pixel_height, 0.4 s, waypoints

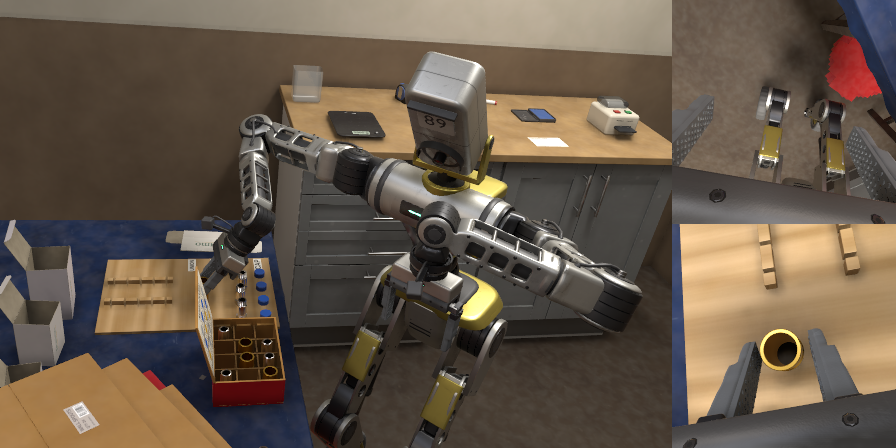R -207 944 1281, -56 82 -14, -24 0 97, 40. L 220 732 923, 0 100 0, -80 0 59, 110. Base. Camera 995, 5 50 86, 99 -11 0

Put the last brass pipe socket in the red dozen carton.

R202271085502501493500 L415326263 B500500500
